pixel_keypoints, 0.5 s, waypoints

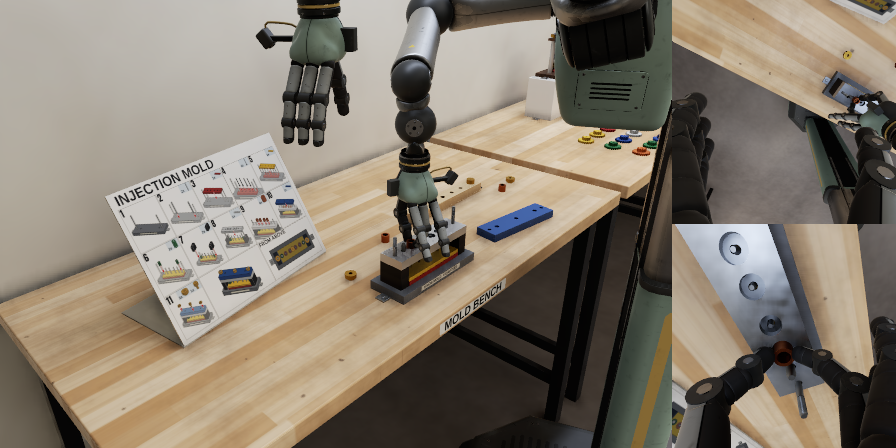R 154 27 1159, 3 92 39, 45 34 -83, 14, tips 0 -17 145, 23 81 144, 0 14 146, -23 87 141. L -17 -157 857, 4 89 45, 38 -43 82, 126, tips 0 76 145, 23 -74 147, 0 -74 147, -23 -74 147. Base. Camera 655, -4 -89 -45

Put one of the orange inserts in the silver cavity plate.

R576435500569513502580524498t500498500i500500500m500502500r500499501 L483218500506323500467364500 B500500500
